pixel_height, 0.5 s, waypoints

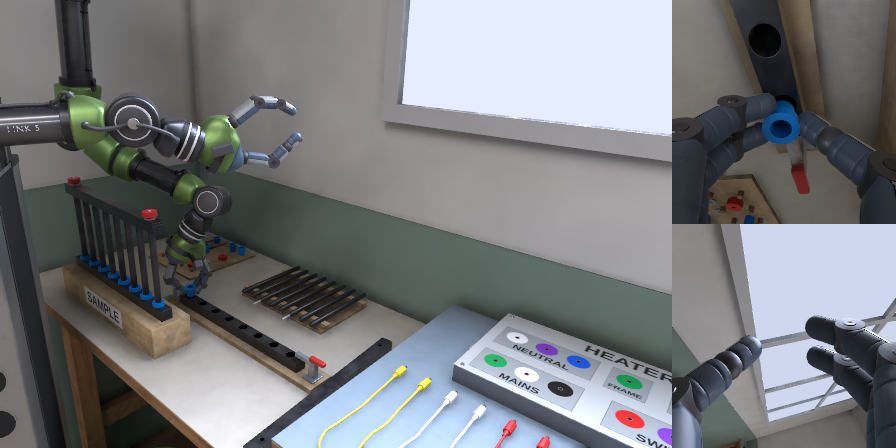R -73 118 803, 91 -25 34, -24 -97 -9, 30, tips 0 -24 146, 12 23 147, -12 23 147. L -337 556 1064, -4 98 21, -86 7 -50, 14, tips 0 17 145, 12 -14 145, -12 -16 146. Base. Camera 619, 1 34 94, 100 -3 0

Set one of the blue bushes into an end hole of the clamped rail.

R288124502t500500500i500500500m500500500 L189288059500500500486t500483493i500514494m500517492
